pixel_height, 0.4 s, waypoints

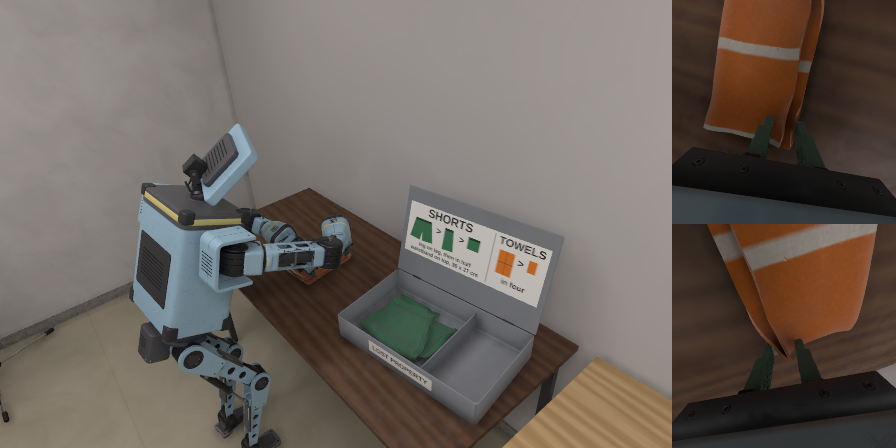R -79 1220 1715, 8 93 35, -64 -22 73, 30. L -225 1223 1575, 11 91 39, 65 23 -72, 30. Base. Camera 1267, -5 53 85, 100 9 0

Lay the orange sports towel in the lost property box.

R348252051488500489500 L314274048488500489500 B500500500
